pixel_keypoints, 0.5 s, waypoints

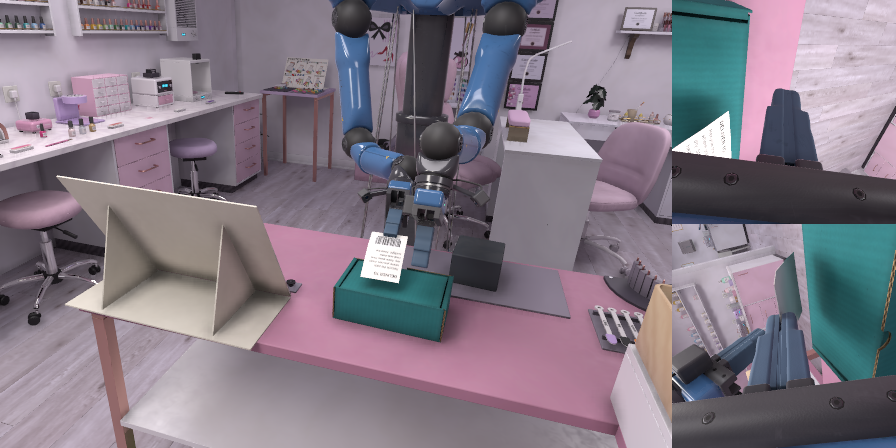R 115 20 977, -26 67 -70, 5 73 68, 0. L 153 66 846, -19 98 -10, -27 -14 -95, 0. Base. Camera 546, 4 -92 -39

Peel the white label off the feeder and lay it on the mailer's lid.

R569493513556545518556551513 L594457500 B500500500
